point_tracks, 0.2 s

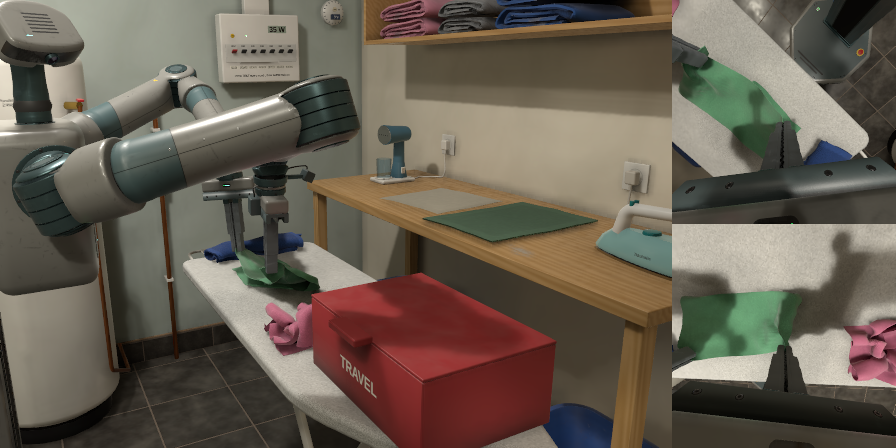R -140 92 1296, -3 95 32, 31 31 -90, 2. L -238 54 1458, 9 98 17, -97 5 22, 2. Base. Camera 1369, -2 -97 -25
0: (269.6, 212.4, 1.258)
1: (269.0, 263.5, 1.306)
2: (271.2, 267.3, 1.286)
10: (231.1, 196.2, 1.438)
11: (232.9, 245.3, 1.461)
12: (241.5, 244.8, 1.456)
base: (0.000, 0.000, 0.000)

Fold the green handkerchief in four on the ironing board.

0: (275.9, 197.7, 1.238)
1: (274.3, 248.5, 1.292)
2: (274.8, 252.4, 1.274)
10: (234.9, 180.3, 1.443)
11: (236.2, 229.9, 1.458)
12: (244.5, 229.2, 1.456)
base: (0.000, 0.000, 0.001)
